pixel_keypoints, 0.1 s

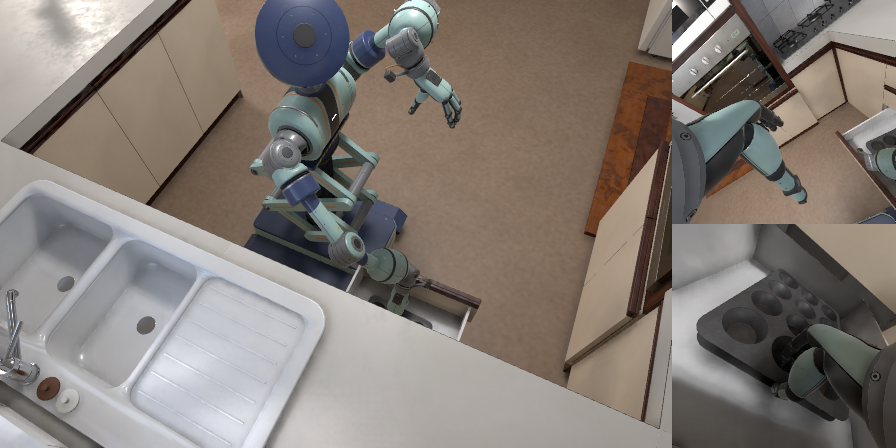R 243 347 1778, 10 48 87, -49 79 -38, 24, tips 15 25 125, 24 62 125, 7 65 125, -10 43 55. L 262 -291 1251, 7 52 85, -89 -35 28, 96, tips 15 12 123, 21 -106 124, 4 -106 125, -13 -107 122. Camera 2034, -7 -52 -85

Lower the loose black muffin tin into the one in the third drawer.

R562618503564623504558641502t500491500i500510500m500508500r500499503 L600289500575331500615349500
